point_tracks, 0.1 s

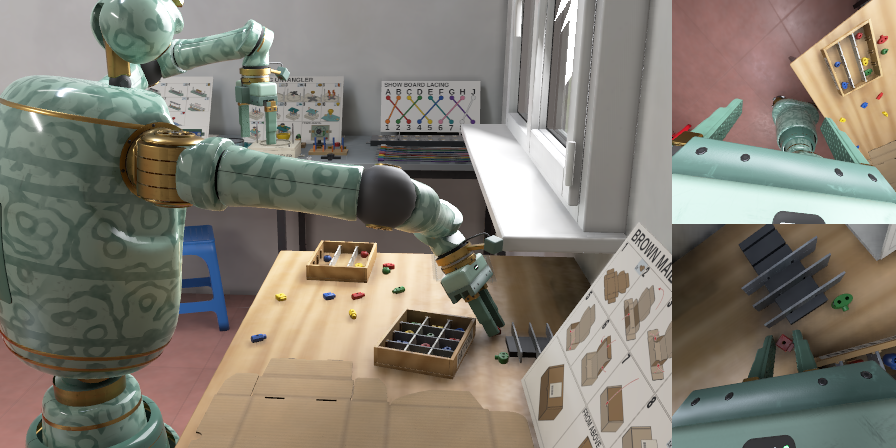R 280 179 1311, 49 87 0, -46 25 -85, 25. L -178 -202 1684, 1 96 29, 57 23 -79, 110. Base. Camera 574, -1 -96 -29
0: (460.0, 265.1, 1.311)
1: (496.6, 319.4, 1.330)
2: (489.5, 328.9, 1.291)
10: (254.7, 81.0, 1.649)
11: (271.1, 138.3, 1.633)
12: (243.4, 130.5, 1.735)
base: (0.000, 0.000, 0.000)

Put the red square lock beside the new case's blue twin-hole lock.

0: (451.8, 251.3, 1.312)
1: (487.5, 307.1, 1.325)
2: (482.2, 313.5, 1.298)
10: (254.4, 80.9, 1.649)
11: (271.0, 138.2, 1.633)
12: (243.3, 130.5, 1.735)
